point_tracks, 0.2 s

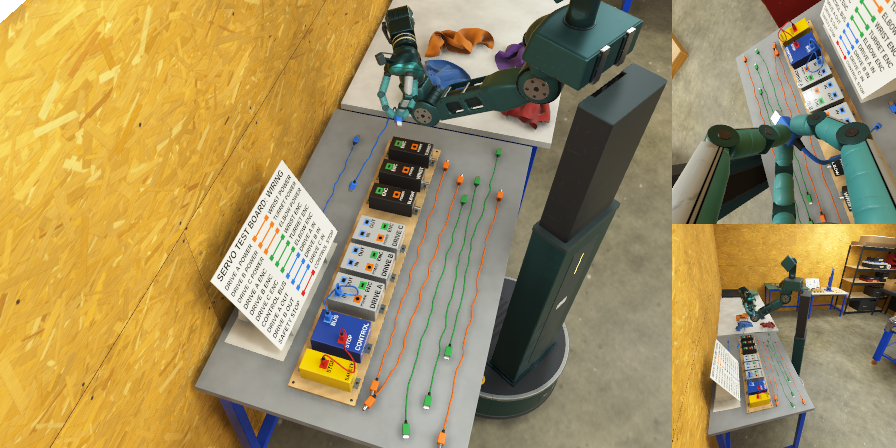R 157 -275 1558, -10 98 16, -25 -18 95, 6, tips 0 -2 145, 14 8 150, -14 8 150. Base. Camera 1556, -5 -62 -78
0: (403.6, 63.0, 1.539)
1: (399.9, 112.4, 1.546)
2: (396.2, 112.3, 1.571)
3: (0.000, -0.002, 0.145)
4: (0.014, 0.008, 0.150)
5: (-0.014, 0.008, 0.150)
base: (0.000, 0.000, 0.000)

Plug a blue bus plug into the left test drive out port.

0: (402.9, 70.8, 1.526)
1: (402.5, 120.9, 1.533)
2: (397.9, 120.6, 1.560)
4: (-0.019, -0.003, 0.127)
5: (0.018, -0.004, 0.127)
base: (0.000, 0.000, 0.001)
